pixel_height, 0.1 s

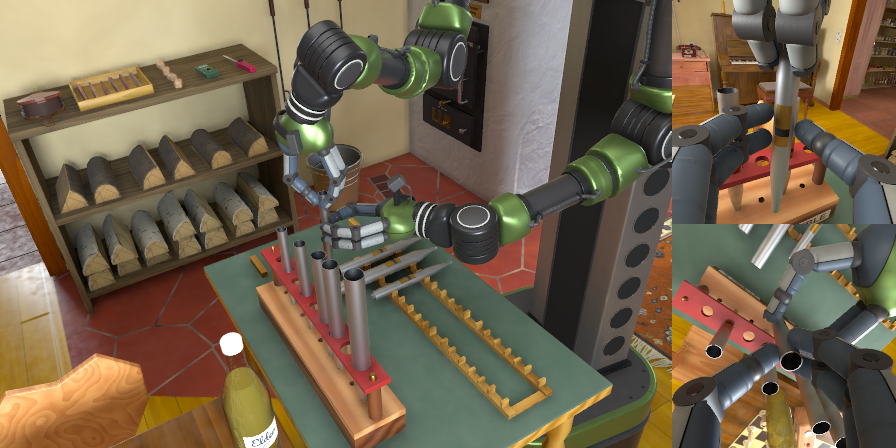R -66 488 801, 13 99 -4, 94 -13 -31, 4, tips 0 -11 144, 12 11 146, -12 10 146. L -55 547 801, -100 2 -6, -6 2 100, 16, tips 0 17 145, 12 -17 147, -12 -16 147. Base. Camera 767, -5 56 83, 100 8 0

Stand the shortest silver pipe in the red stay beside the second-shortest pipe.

R317195281500500500496t500515493i500488495m500487495 L330225221500500500509t500504500i500496500m500494499 B500500500
